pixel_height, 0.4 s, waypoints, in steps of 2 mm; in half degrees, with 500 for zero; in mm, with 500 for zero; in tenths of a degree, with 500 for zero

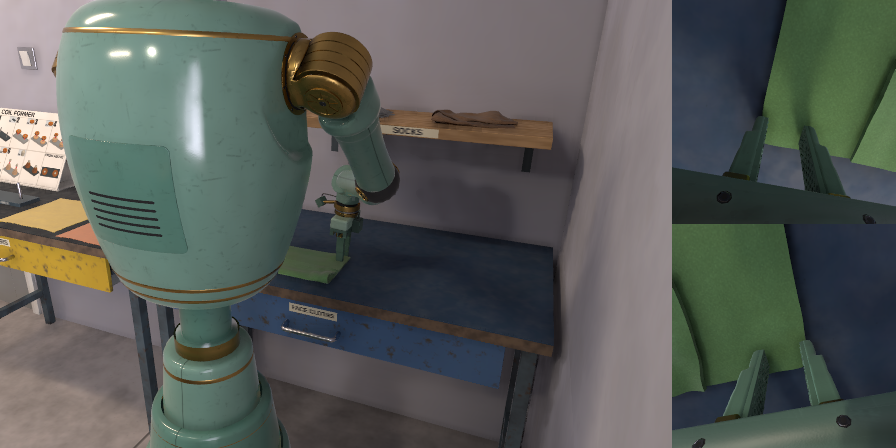R 29 589 1283, -6 100 3, 36 0 93, 31. L -168 588 1361, 6 100 -2, -36 0 -93, 31. Base. Camera 1390, 1 36 93, 100 -2 0

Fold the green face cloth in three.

R341255398 L274242398 B500500500
